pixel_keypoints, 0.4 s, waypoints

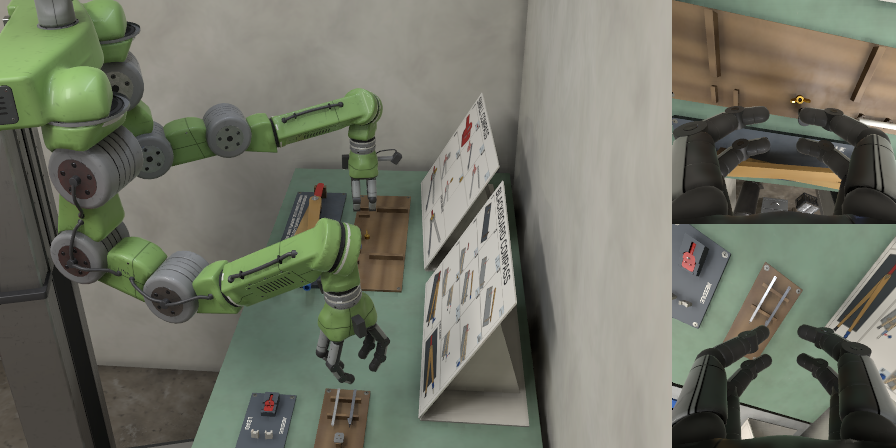R 34 237 1397, 15 81 57, 87 -38 31, 29, tips 18 -23 147, 18 22 147, -18 22 147, -18 -23 147. L 66 -45 1972, 3 86 52, 3 52 -86, 28, tips 18 22 131, 18 -22 131, -18 -22 130, -18 21 131. Base. Camera 1035, -4 -86 -51

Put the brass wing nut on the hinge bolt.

R509629500508715500530699499t500500499i500501500m500501500r500500500 L533415499540486502528477495t500500500i500500500m500500500r500500500 B500500500
